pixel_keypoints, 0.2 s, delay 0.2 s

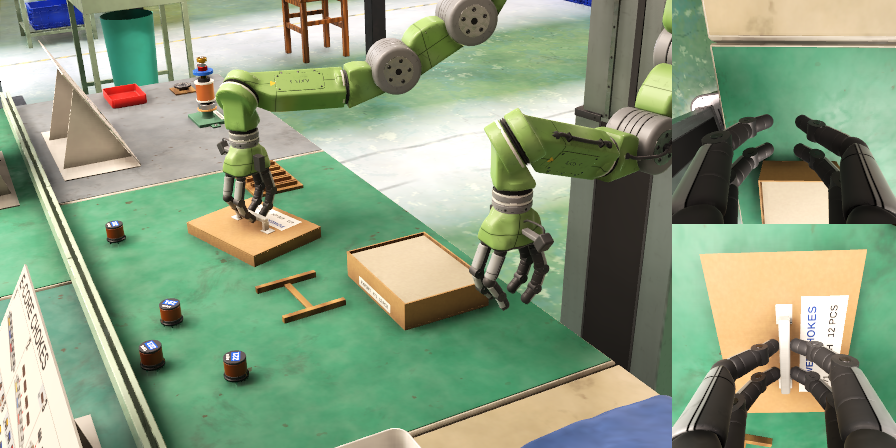R -176 -25 1770, 4 90 43, 73 -32 61, 10, tips 18 -12 147, 18 14 147, -18 14 147, -18 -12 147. L 269 108 1339, 5 90 43, -91 21 -35, 24, tips 19 20 146, 18 -20 147, -18 -20 146, -18 20 146. Base. Camera 779, -5 -90 -43

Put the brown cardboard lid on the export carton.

R410396499411480501419475497t500516493i500478490m500478490r500520491 L673498500659605501681597499t500500500i500501500m500500499r500500500 B500500500
